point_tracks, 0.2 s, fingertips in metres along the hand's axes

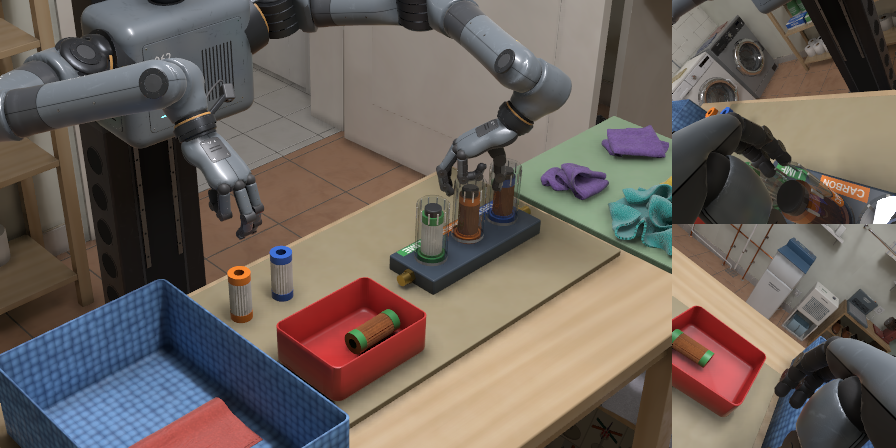R -155 -9 1705, 1 84 54, 65 40 -65, 49, tips 17 14 123, 26 79 125, 6 80 125, -13 40 67. L 240 -70 1968, 0 85 53, 100 -3 4, 67, tips 16 -4 123, 27 -88 125, 6 -88 125, -13 -40 67. Base. Camera 1990, -1 -84 -54
0: (228.5, 147.7, 1.641)
1: (220.0, 208.2, 1.727)
2: (246.6, 226.3, 1.683)
3 thumb: (0.017, 0.014, 0.123)
4 index: (0.026, 0.079, 0.125)
5 middle: (0.006, 0.080, 0.125)
6 ring: (-0.013, 0.040, 0.067)
10: (476.2, 121.9, 1.904)
11: (496.5, 182.4, 1.970)
12: (447.0, 183.7, 1.966)
13 thumb: (0.016, -0.004, 0.123)
14 index: (0.027, -0.088, 0.125)
15 middle: (0.006, -0.088, 0.125)
16 ring: (-0.013, -0.040, 0.067)
base: (0.000, 0.000, 0.000)

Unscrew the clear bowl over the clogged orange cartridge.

0: (228.2, 147.9, 1.641)
1: (219.7, 208.3, 1.727)
2: (246.3, 226.4, 1.683)
4 index: (0.027, 0.079, 0.125)
6 ring: (-0.013, 0.040, 0.066)
10: (474.9, 122.8, 1.904)
11: (495.5, 188.1, 1.955)
12: (447.5, 179.0, 1.983)
14 index: (0.028, -0.089, 0.125)
15 middle: (0.006, -0.089, 0.125)
base: (0.000, 0.000, 0.001)
